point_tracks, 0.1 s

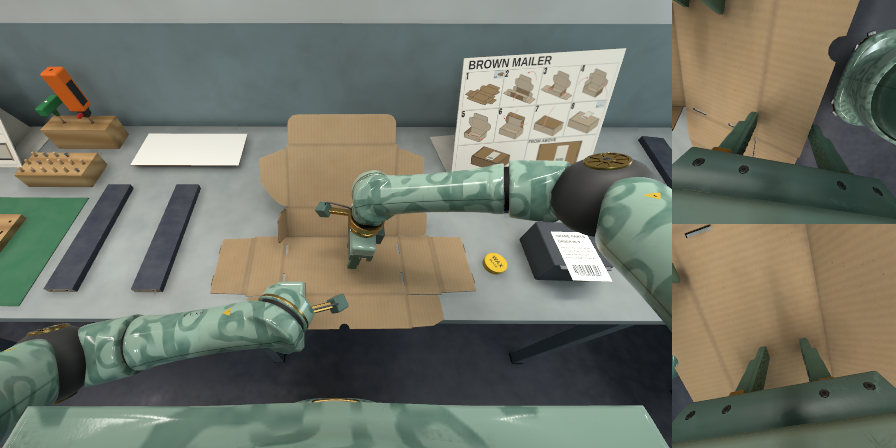R 38 70 666, -14 57 81, 2 -82 57, 43. L -80 184 591, -2 27 96, 1 96 -27, 71. Base. Head 0 55. Camera 601, 0 -57 -82
0: (362.7, 223.9, 0.568)
1: (351.5, 265.5, 0.647)
2: (351.1, 241.4, 0.684)
10: (287.9, 314.8, 0.476)
11: (295.3, 335.9, 0.579)
12: (296.5, 289.7, 0.603)
base: (0.000, 0.000, 0.000)
head: (-0.001, 0.961)

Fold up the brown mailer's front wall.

0: (362.6, 226.4, 0.576)
1: (351.3, 267.3, 0.655)
2: (351.0, 243.3, 0.692)
10: (287.4, 309.0, 0.471)
11: (295.0, 331.6, 0.574)
12: (296.3, 285.3, 0.599)
